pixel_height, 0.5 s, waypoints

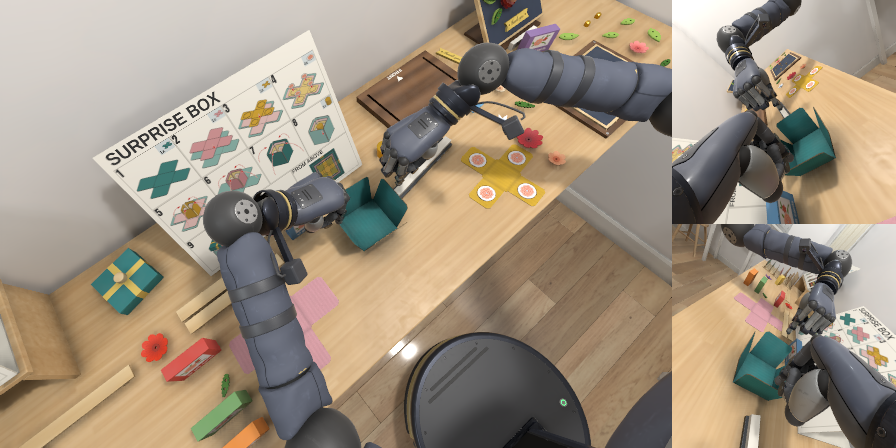R 88 539 333, -20 97 -13, -82 -23 -52, 0, tips 21 44 80, 17 48 124, 6 44 75, -10 40 66, -22 39 59. L -31 538 254, 18 97 14, -78 23 -58, 0, tips 21 -44 80, 18 -46 124, 6 -43 75, -10 -40 66, -23 -39 60. Base. Camera 653, -6 91 41, 100 6 0

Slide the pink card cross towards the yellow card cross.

R398178114504500495500t500500500i500500500m500500500r500500500l500500500 L337218115496500505500t500499500i500498500m500500500r500500500l500501500 B500500500
